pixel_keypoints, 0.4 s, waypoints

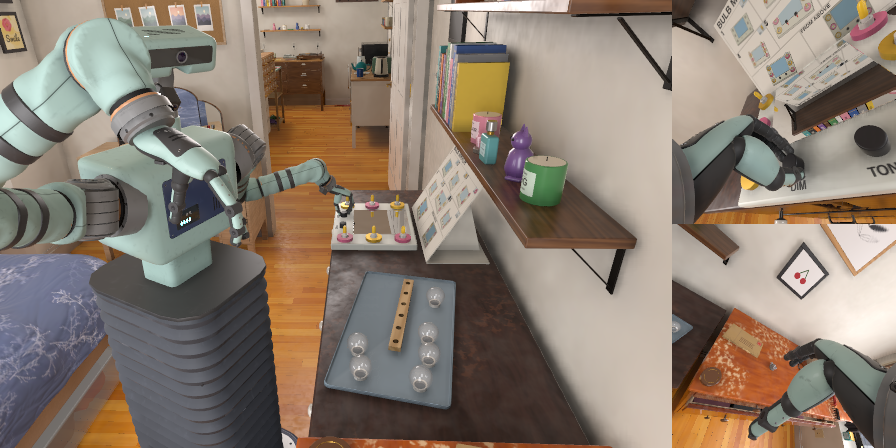R -149 0 514, 2 90 43, 88 19 -44, 81, tips 13 -10 103, 18 89 104, 3 90 105. L 33 -44 1636, 8 90 43, -92 23 -31, 19, tips 14 -20 105, 17 -52 105, 2 -52 105. Base. Camera 713, -2 -90 -43

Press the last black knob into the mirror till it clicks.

R352343500338487500403512500 L506428497499478494516472500t498515499i500479499m501482500 B500500500
